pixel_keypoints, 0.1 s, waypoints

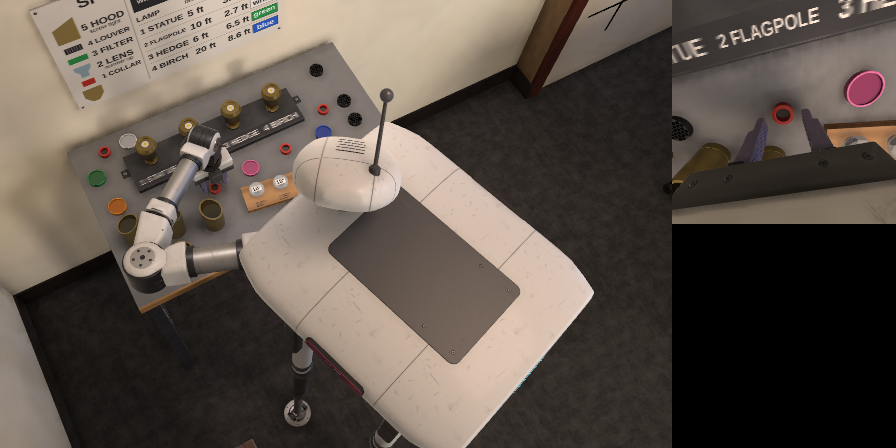R -330 -110 1881, -5 42 91, 87 -43 24, 48. Base. Camera 1719, 5 -41 -91

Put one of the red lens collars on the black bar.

R373408506367449506389434506 B500500499
